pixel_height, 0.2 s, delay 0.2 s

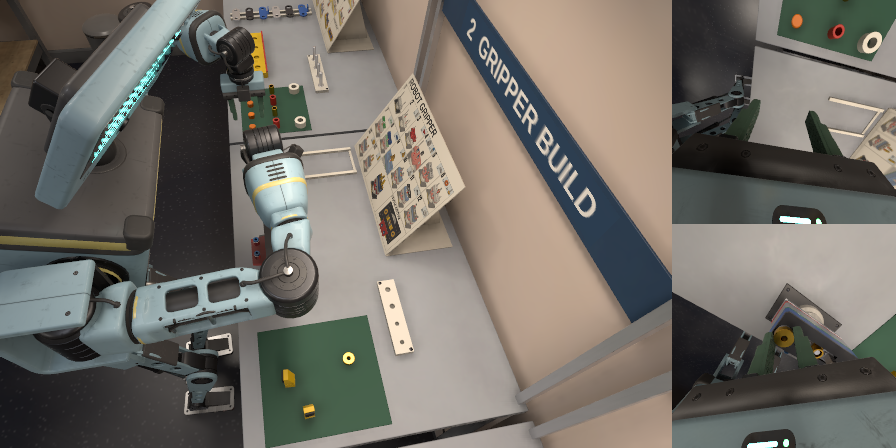R -129 814 618, 0 100 0, 84 0 -54, 26. L -226 801 938, 1 100 0, 98 -1 18, 64. Base. Camera 971, 2 82 57, 100 -3 0

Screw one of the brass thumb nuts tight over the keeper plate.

R272206156500603500474 L247113169 B500500500
